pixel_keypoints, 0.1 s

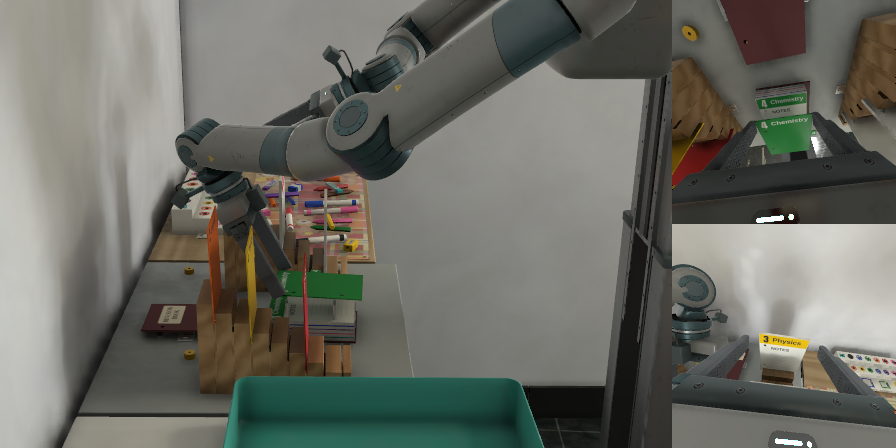R -141 -147 1815, -89 44 16, 0 -34 94, 128. L -95 89 1694, 47 84 28, 4 -34 94, 104. Base. Camera 760, 1 -94 -34

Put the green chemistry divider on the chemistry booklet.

R476336500415397501422365501 L406490501444558499438598503
